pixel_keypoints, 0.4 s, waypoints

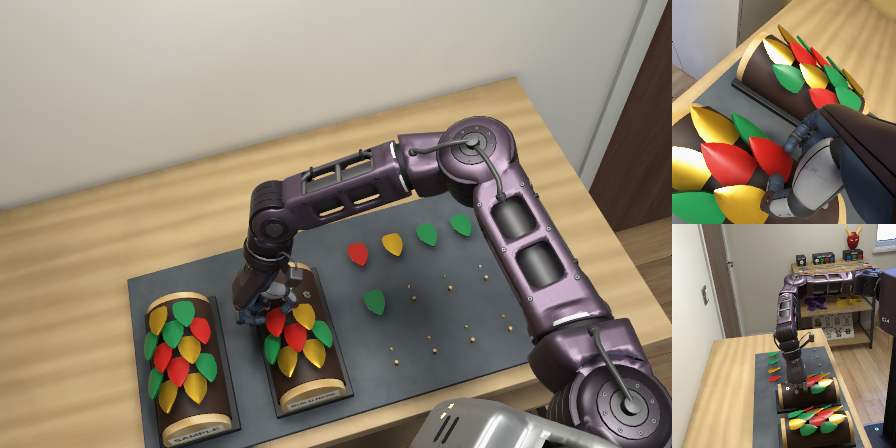R -90 138 958, 41 60 69, -89 41 18, 16, tips 14 19 91, 14 58 92, 5 38 54, -9 35 49, -18 34 44. Base. Camera 961, -8 -55 -83

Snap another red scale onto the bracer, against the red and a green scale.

R402576514450637514436645511t498502499i501495498m500500500r500501499l500499500 B500500500
